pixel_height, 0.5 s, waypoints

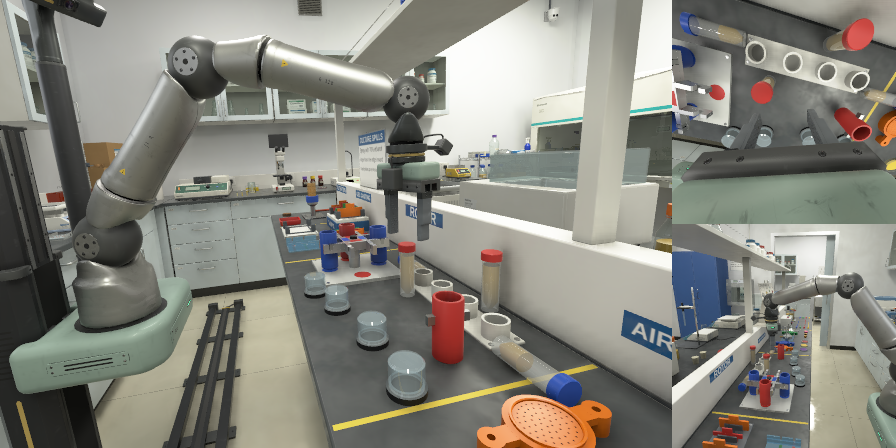R 122 137 587, 0 100 0, 54 0 -84, 66. Camera 283, -1 20 98, 100 5 0

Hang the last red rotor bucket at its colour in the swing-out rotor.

R448274120500548499500
